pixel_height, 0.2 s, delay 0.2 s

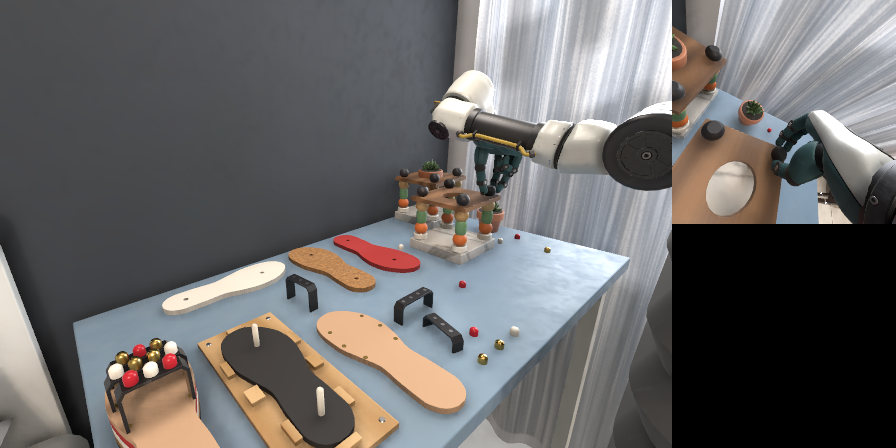R 338 198 776, 0 100 0, 89 0 46, 20, tips 15 28 124, 24 64 125, 6 63 125, -10 43 56, -22 41 51. Base. Camera 346, -1 33 94, 100 4 0

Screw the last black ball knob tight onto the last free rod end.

R490187146500427500509t500496500i500505500m500505500r500500500l500500500 B500500500
